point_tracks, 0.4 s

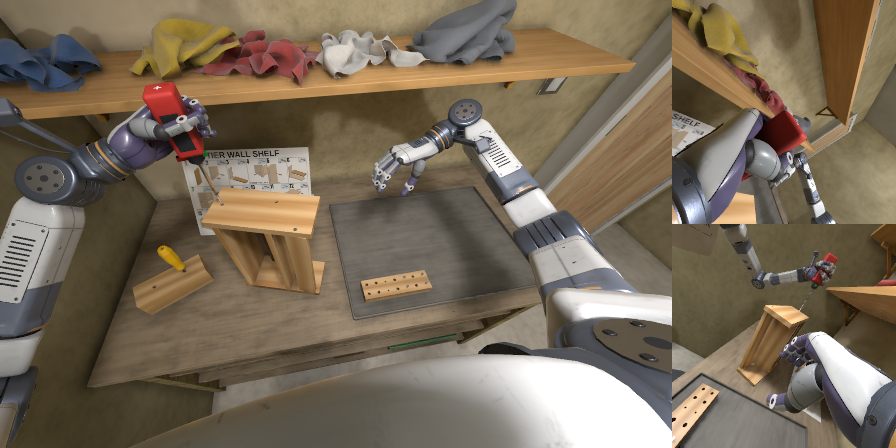R 145 -89 611, -33 78 53, -90 -8 -43, 61, tips 15 9 125, 21 85 125, 4 85 125, -13 85 122, -27 87 109. L -216 -172 384, 99 -8 -10, 1 85 -53, 0, tips 18 -40 119, 20 -53 120, 6 -43 118, -12 -42 111, -28 -61 110. Base. Head -14 52. Camera 737, 0 -61 -79
0: (416.0, 142.7, 0.547)
1: (404.3, 190.2, 0.628)
2: (379.0, 185.6, 0.593)
3: (0.015, 0.009, 0.125)
4: (0.021, 0.085, 0.125)
5: (0.004, 0.085, 0.125)
6: (-0.013, 0.085, 0.122)
7: (-0.027, 0.087, 0.109)
10: (131.6, 124.0, 0.396)
11: (197.7, 119.0, 0.378)
12: (201.3, 111.4, 0.389)
13: (0.018, -0.040, 0.119)
14: (0.020, -0.053, 0.120)
15: (0.006, -0.043, 0.118)
16: (-0.012, -0.042, 0.111)
17: (-0.028, -0.061, 0.110)
base: (0.000, 0.000, 0.000)
head: (-0.243, 0.908)

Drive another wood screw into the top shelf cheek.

0: (416.1, 142.8, 0.546)
1: (404.4, 190.2, 0.628)
2: (379.1, 185.6, 0.593)
6: (-0.013, 0.086, 0.122)
7: (-0.028, 0.087, 0.109)
10: (132.9, 126.2, 0.399)
11: (198.7, 121.6, 0.382)
12: (202.3, 114.0, 0.392)
13: (0.020, -0.079, 0.094)
14: (0.020, -0.034, 0.112)
15: (0.005, -0.040, 0.117)
16: (-0.011, -0.041, 0.110)
17: (-0.023, -0.057, 0.109)
head: (-0.241, 0.908)
